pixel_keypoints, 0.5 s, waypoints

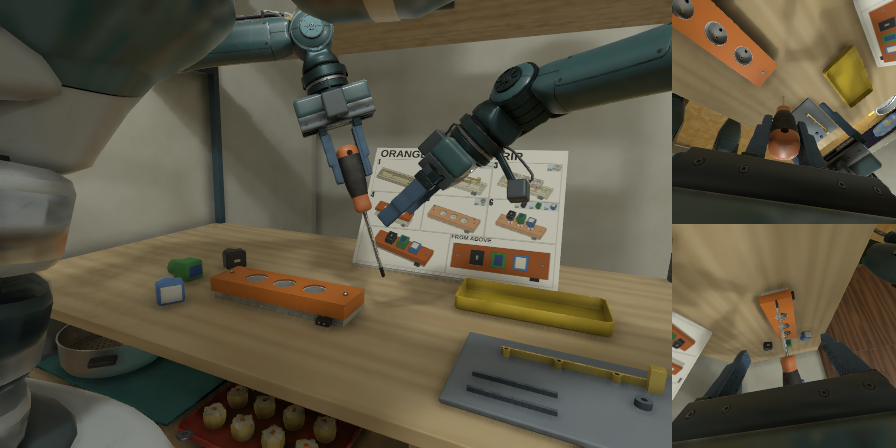R 93 -20 577, -64 63 44, -44 17 -88, 98. L 25 -77 604, 29 96 4, 96 -29 1, 33. Base. Camera 281, 1 -98 -20

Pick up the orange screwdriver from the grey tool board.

R592498580550558569520593576 L514299478518424498509423522 B500500500
